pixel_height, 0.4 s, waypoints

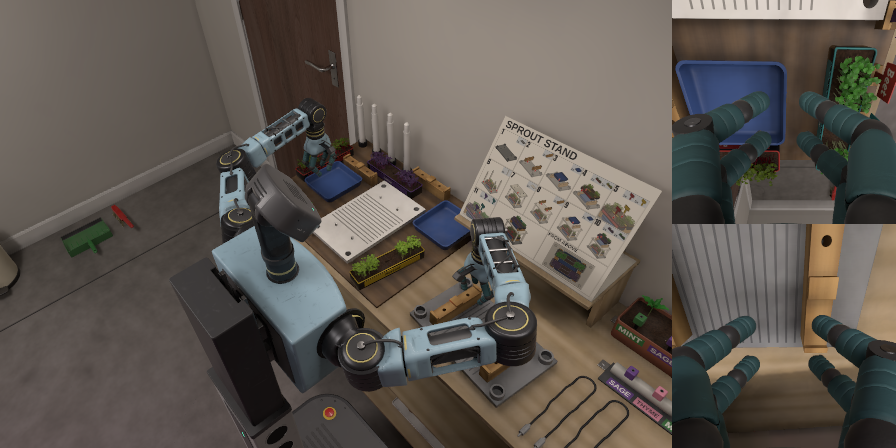R 263 1118 856, -1 100 1, -54 -1 84, 41, tips 19 -29 131, 19 29 131, -19 29 131, -19 -29 131. L -160 1086 1382, 0 100 0, -79 0 -61, 22, tips 19 19 131, 19 -19 131, -19 -19 131, -19 19 131. Base. Camera 1254, -7 70 71, 100 10 0

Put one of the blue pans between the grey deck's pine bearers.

R477289135500500500501t500500500i500500500m500501500r500499500 L322188069500500500501t500500500i500500500m500500500r500500500 B500500500
